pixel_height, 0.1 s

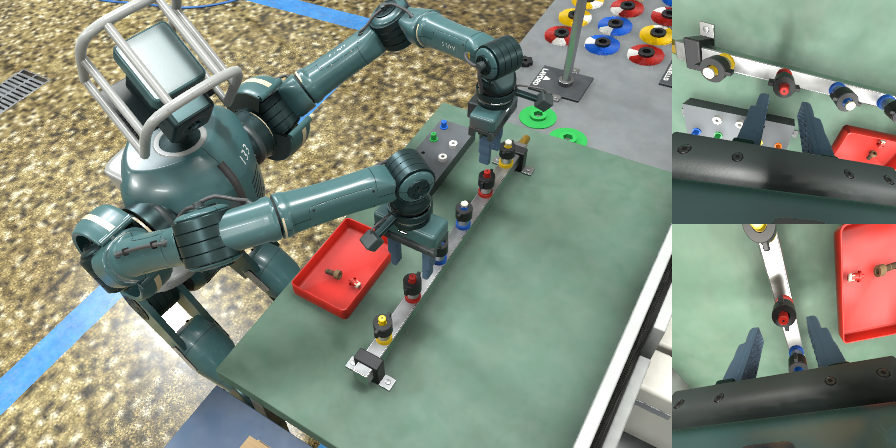R 38 838 649, 0 100 -1, -82 1 58, 51. L 208 819 896, 0 100 0, -56 0 -83, 34. Base. Camera 986, -8 74 67, 99 11 0

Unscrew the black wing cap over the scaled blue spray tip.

R411262150500497500500 L489150167 B500500500
